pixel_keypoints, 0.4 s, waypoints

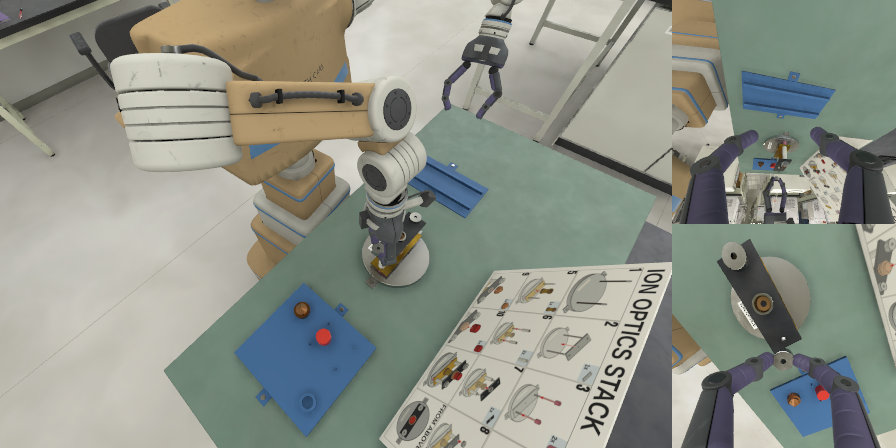R 83 47 591, 5 53 85, 29 80 -52, 19, tips 0 -19 145, 0 17 145. L 309 -279 735, -18 84 51, 89 36 -27, 60, tips 0 39 146, 0 -38 146. Base. Camera 663, -5 -53 -85

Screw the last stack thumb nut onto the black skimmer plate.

R551483504542526498548541512t500511496i500485494 L648243500645334499609319501t500500500i500500500 B500500500
